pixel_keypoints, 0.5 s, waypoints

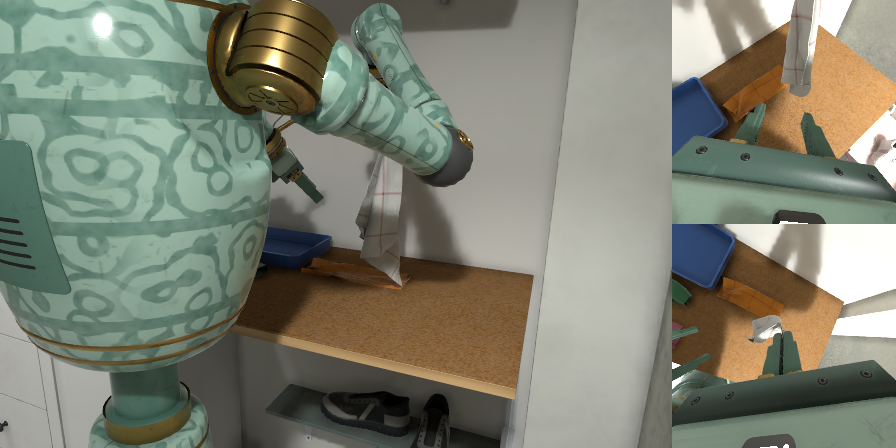R 111 -192 1014, 18 75 64, 94 -33 12, 2. L -49 -69 1032, 61 62 49, 28 41 -87, 51. Base. Camera 440, 1 -97 -25

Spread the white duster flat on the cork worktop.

R546275502546359503559355501 L443421486494477483481465485 B500500500
